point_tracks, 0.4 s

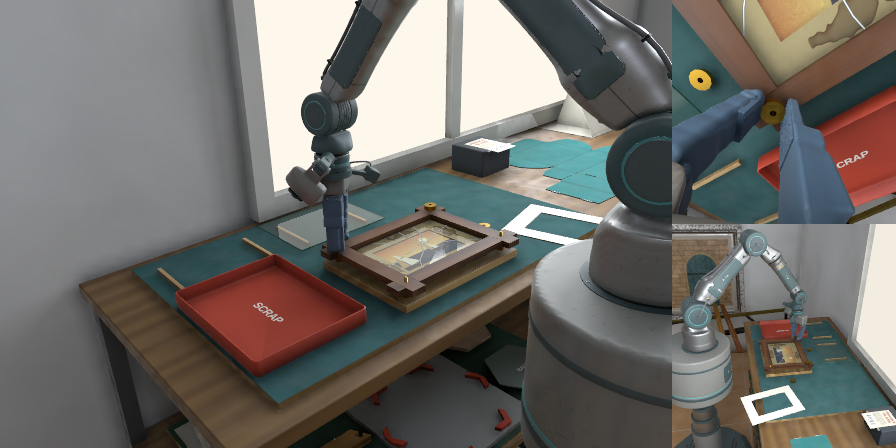R 1 37 1118, 5 93 35, -19 35 -92, 23. Base. Camera 557, -6 -91 -40
0: (332.2, 181.4, 1.075)
1: (337.4, 238.2, 1.137)
2: (333.1, 247.0, 1.098)
base: (0.000, 0.000, 0.000)

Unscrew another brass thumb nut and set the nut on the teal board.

0: (334.3, 180.8, 1.076)
1: (334.6, 239.4, 1.131)
2: (347.5, 243.3, 1.107)
